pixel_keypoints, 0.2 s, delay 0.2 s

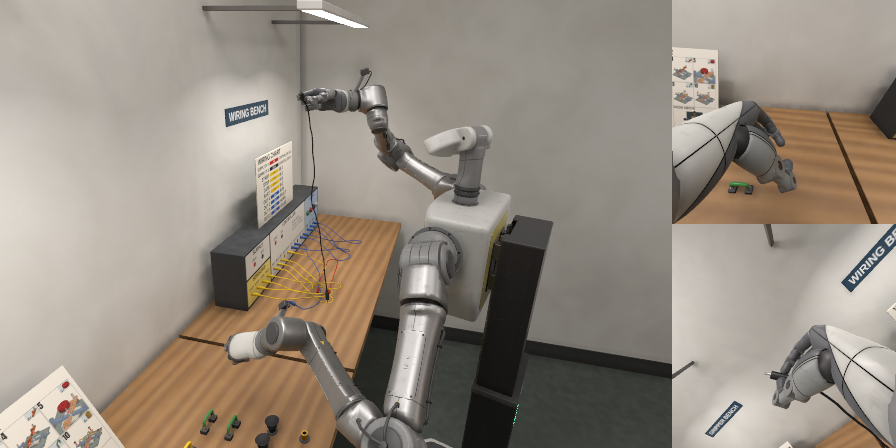R -96 -362 1222, -65 32 -69, -76 -25 60, 0, tips 18 39 122, 19 62 124, 7 48 68, -11 47 61. L -238 346 1138, -6 52 85, 100 -1 8, 12, tips 17 -31 122, 18 -71 123, 7 -46 80, -11 -43 71. Base. Camera 932, 2 -93 -37

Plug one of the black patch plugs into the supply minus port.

R486317472456325480452325482t500505498i501494497m500500500r500499500 L406669500416688499407689500t500500500i500501500m500500500r500500499 B500500500
